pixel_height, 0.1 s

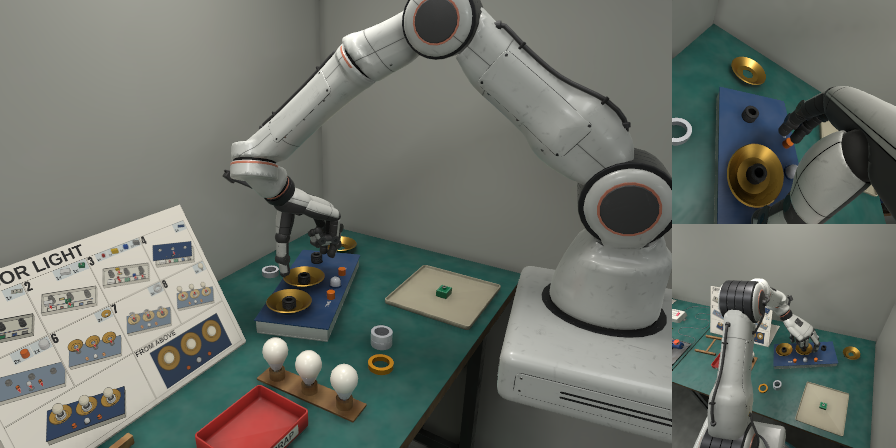R -71 494 1022, 2 100 2, 70 -3 71, 108, tips 21 2 177, 34 131 178, 9 131 178, -14 57 94, -30 56 84. Base. Camera 594, 0 37 93, 100 1 0

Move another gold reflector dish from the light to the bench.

R306258098t500500500i500500500m500500500r500500499l500500500 B500500500
